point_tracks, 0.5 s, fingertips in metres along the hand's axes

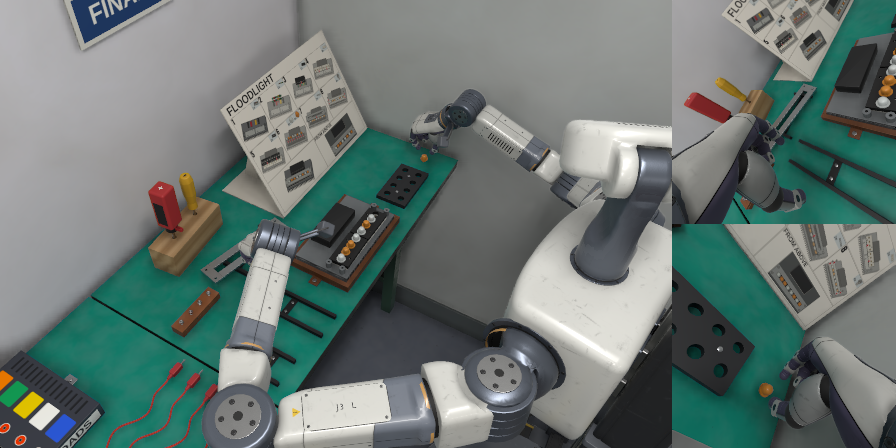R 249 -211 1616, 13 51 85, -86 -36 35, 15, tips 15 26 124, 15 68 125, 6 43 74, -10 40 66, -22 39 59. L -131 95 1191, 0 69 72, 41 66 -63, 44, tips 15 -6 124, 15 -87 125, 6 -43 75, -10 -40 66, -21 -39 59. Base. Camera 1068, 0 -69 -72
0: (424.4, 118.8, 1.514)
1: (429.9, 149.3, 1.610)
2: (418.5, 145.4, 1.622)
3 thumb: (0.015, 0.026, 0.124)
4 index: (0.015, 0.068, 0.125)
5 middle: (0.006, 0.043, 0.074)
6 ring: (-0.010, 0.040, 0.066)
7 little: (-0.022, 0.039, 0.059)
10: (266.1, 229.2, 1.105)
11: (276.5, 280.5, 1.171)
12: (265.9, 258.2, 1.212)
13 thumb: (0.015, -0.006, 0.124)
14 index: (0.015, -0.087, 0.125)
15 middle: (0.006, -0.043, 0.075)
16 ring: (-0.010, -0.040, 0.066)
17 little: (-0.021, -0.039, 0.059)
base: (0.000, 0.000, 0.000)

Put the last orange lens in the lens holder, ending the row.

0: (424.5, 121.4, 1.520)
1: (429.9, 151.5, 1.617)
2: (418.6, 147.5, 1.629)
5 middle: (0.007, 0.043, 0.074)
6 ring: (-0.010, 0.041, 0.066)
7 little: (-0.021, 0.039, 0.059)
10: (266.0, 229.3, 1.105)
11: (276.4, 280.5, 1.171)
12: (265.9, 258.3, 1.212)
13 thumb: (0.015, -0.007, 0.124)
